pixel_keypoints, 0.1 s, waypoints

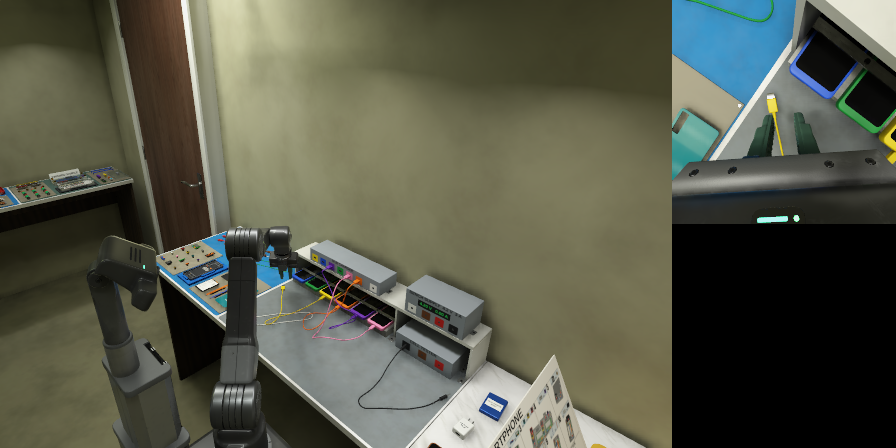R -207 215 1723, 1 75 66, 100 4 -6, 24. Base. Camera 1013, 1 -90 -43

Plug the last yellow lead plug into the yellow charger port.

R444550514441580511452580513 B500500500
